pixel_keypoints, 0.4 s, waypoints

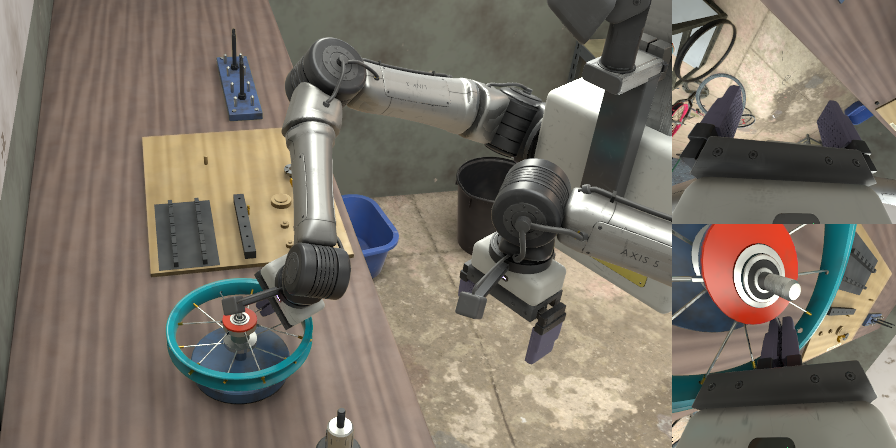R -99 122 1331, -42 33 84, -50 -86 8, 2. L 198 116 1018, -5 80 60, -64 -48 60, 94. Base. Camera 1830, 5 -80 -60

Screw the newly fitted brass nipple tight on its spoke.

R438541512438622499430612502 L684526500 B500500500
